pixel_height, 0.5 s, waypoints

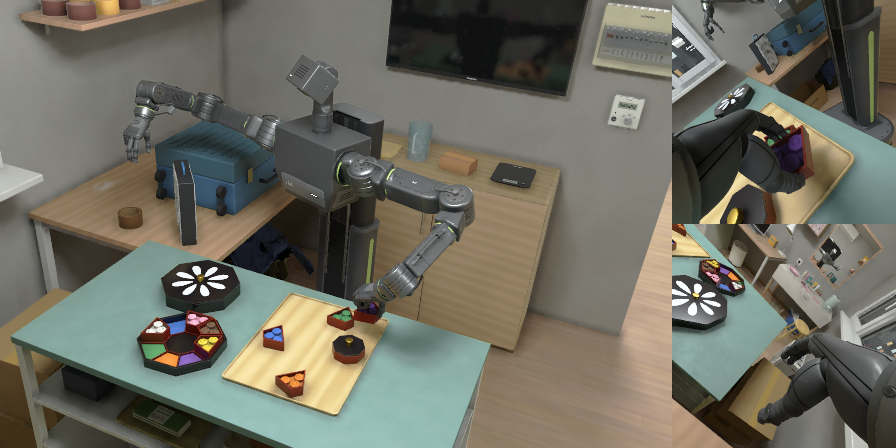R -567 841 1930, 0 100 0, -32 0 -95, 70, tips 13 -2 105, 20 80 105, 5 81 106, -8 34 55, -18 33 50. L 158 1060 1467, 8 98 18, 79 5 -61, 49, tips 13 -10 104, 19 -71 105, 5 -71 105, -8 -33 50, -18 -33 45. Base. Camera 1143, 3 48 88, 100 -6 0

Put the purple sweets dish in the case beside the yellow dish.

R140154302500500500499t500500500i500500500m500500500r500500500l500500500 L346307099500456499485t501482497i499509499m500510498r500499498l500499498 B500500500
